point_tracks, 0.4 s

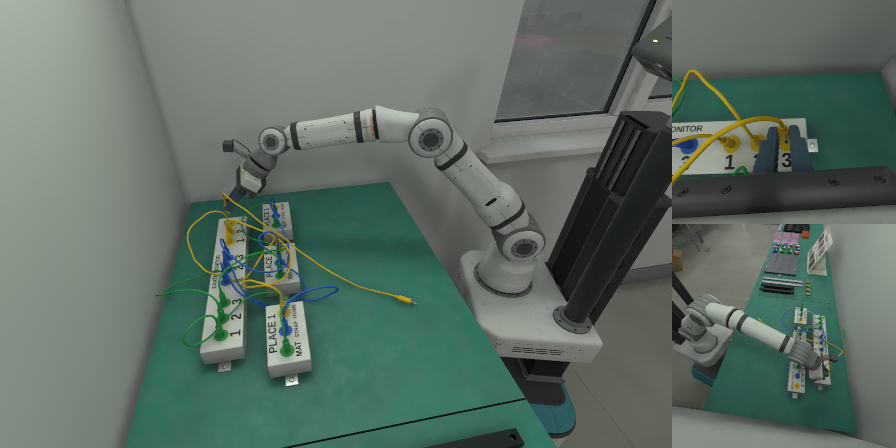R -289 -53 968, -62 70 36, -22 -59 78, 12. Base. Camera 1424, -1 -81 -59
0: (252.4, 170.3, 0.925)
1: (228.5, 206.6, 0.955)
2: (228.7, 200.2, 0.980)
base: (0.000, 0.000, 0.000)

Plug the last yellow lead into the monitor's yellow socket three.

0: (255.3, 174.0, 0.933)
1: (230.0, 207.9, 0.966)
2: (230.3, 203.9, 0.982)
